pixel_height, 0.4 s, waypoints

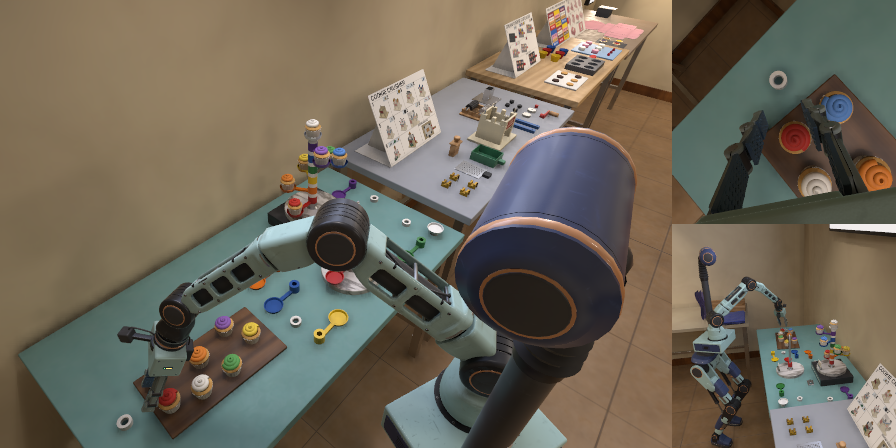R -376 898 471, -40 90 -15, -33 1 94, 48. Base. Camera 996, 3 64 76, 100 -4 0

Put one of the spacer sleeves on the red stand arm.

R126409055500500501500 B500500500
